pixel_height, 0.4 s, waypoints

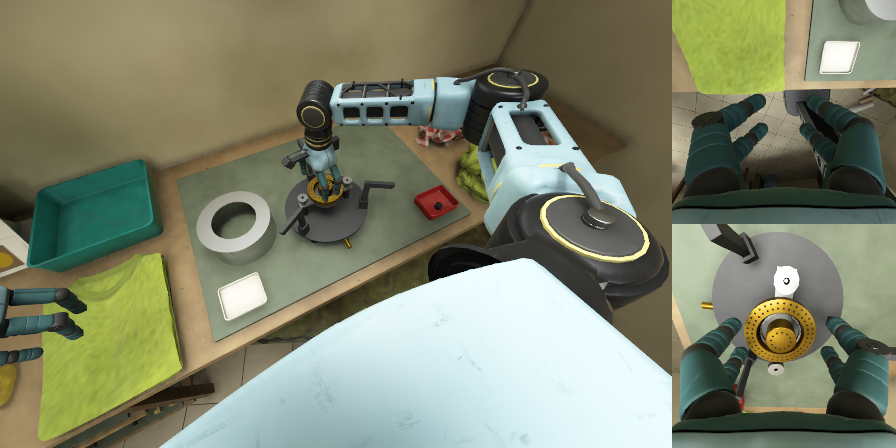R -42 502 436, -3 100 3, -57 -4 82, 89, tips 19 -52 132, 19 53 131, -19 52 131, -19 -52 131. L -401 375 48, 9 100 4, 88 -10 46, 41, tips 19 30 130, 19 -26 130, -19 -27 130, -19 27 130. Base. Head -34 59. Camera 664, 0 86 51, 100 0 0

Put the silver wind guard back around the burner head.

R280185171516398528468t500517500i500483500m500483500r500517500 L130275221512500478511t500503501i500492501m500492501r500508501 B500500500
